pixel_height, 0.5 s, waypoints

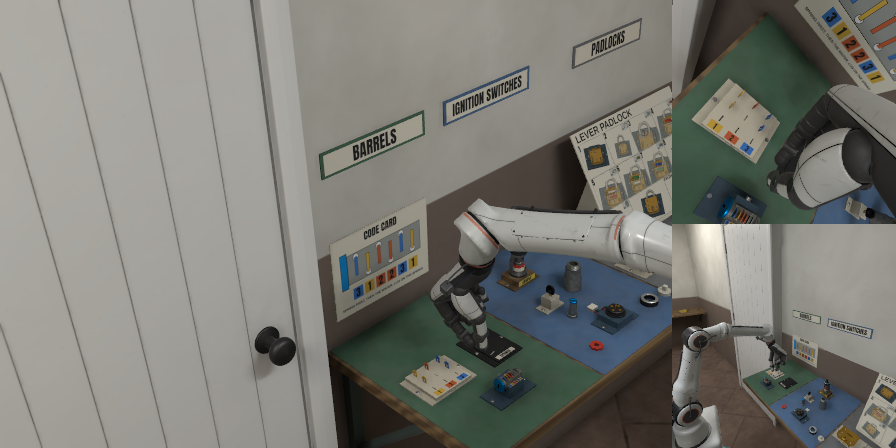R 186 1052 1357, 33 93 -13, -59 31 75, 0, tips 22 51 176, 22 82 178, 9 62 105, -14 57 94, -30 56 84. Base. Camera 1144, -4 49 87, 100 8 0

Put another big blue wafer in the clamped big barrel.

R460340087509435503501t500500500i500500500m500500500r500500500l500500500 B500500500
